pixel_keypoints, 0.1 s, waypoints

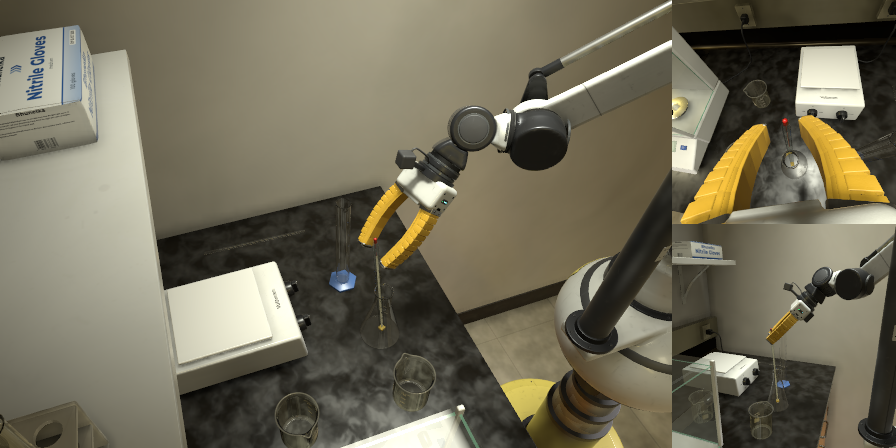R 69 51 906, -56 79 26, -57 -60 56, 41. Camera 1860, 0 -69 -73

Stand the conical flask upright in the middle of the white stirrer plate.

R580470513553571509527531517
